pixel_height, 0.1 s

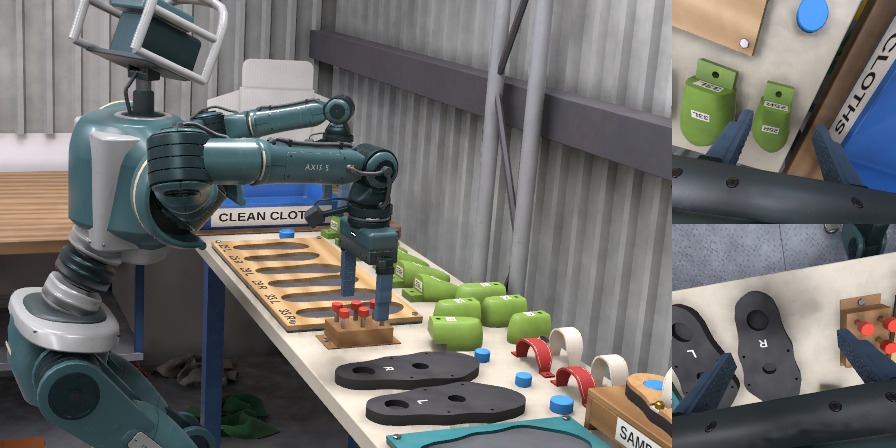R 71 518 1589, 0 100 1, -41 0 91, 110. L 26 552 2404, 0 100 0, -46 0 89, 65. Base. Camera 633, 1 24 97, 100 -5 0

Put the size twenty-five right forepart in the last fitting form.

R363299115 L339204072500500499500 B500500500
